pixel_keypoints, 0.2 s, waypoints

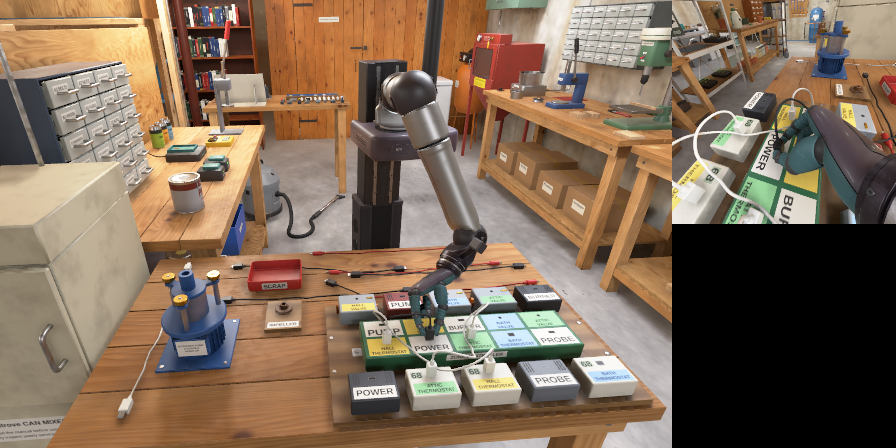R 201 227 856, 0 97 -23, -100 -2 -8, 3, tips 17 35 124, 15 61 126, 7 45 63, -10 43 56, -22 41 51. Base. Camera 670, -1 -89 -45

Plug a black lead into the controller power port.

R589576505595659505587659506t504535482i508463480m500500500r500500500l501499500
